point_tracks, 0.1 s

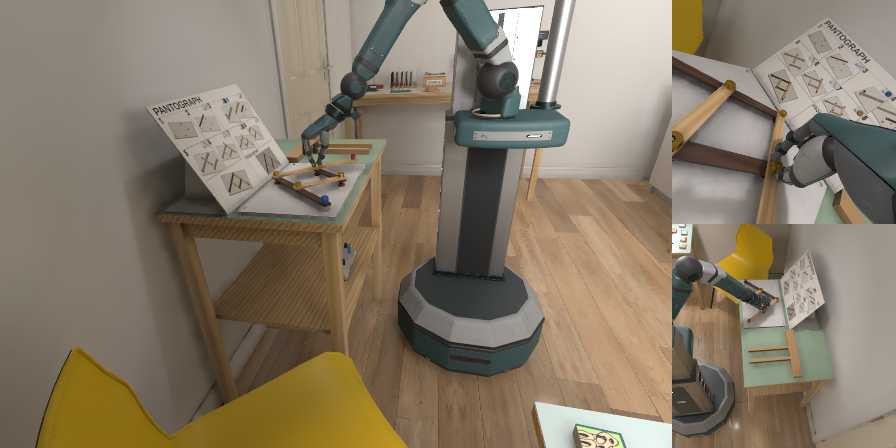R -59 -185 1076, 1 89 45, -99 8 -14, 0, tips 5 38 124, 25 54 125, 7 45 70. Base. Camera 1174, -7 -89 -46
0: (314.1, 119.6, 1.022)
1: (318.7, 160.6, 1.077)
2: (312.0, 160.9, 1.074)
3: (0.005, 0.038, 0.124)
4: (0.025, 0.054, 0.125)
5: (0.007, 0.045, 0.070)
base: (0.000, 0.000, 0.000)

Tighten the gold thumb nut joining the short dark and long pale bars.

0: (314.0, 119.9, 1.022)
1: (318.6, 160.9, 1.078)
2: (311.9, 161.2, 1.075)
3: (0.019, 0.048, 0.121)
4: (0.020, 0.043, 0.120)
5: (0.007, 0.045, 0.069)
